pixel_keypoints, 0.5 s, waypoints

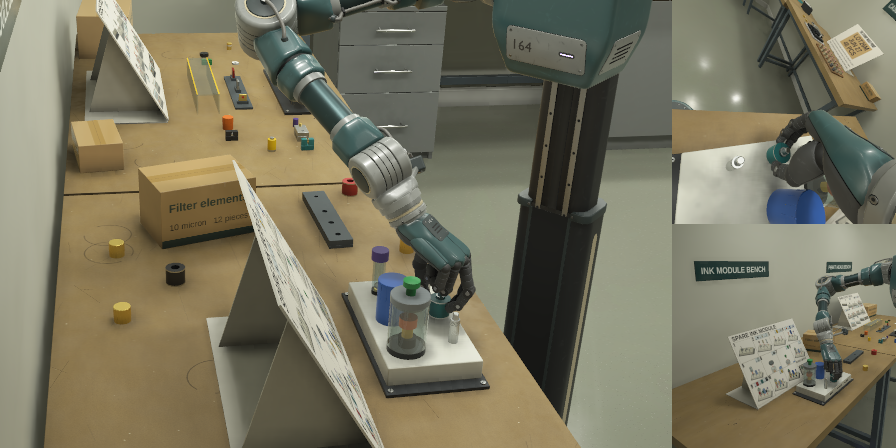R 157 112 1495, -4 90 43, 90 22 -38, 25, tips 15 26 124, 24 67 125, 6 66 125, -10 42 56, -22 41 51. Base. Camera 803, 5 -90 -43

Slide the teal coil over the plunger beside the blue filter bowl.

R609510502592613500611620504t501513497i499493498m500494498r500499501l501499501 B500500500
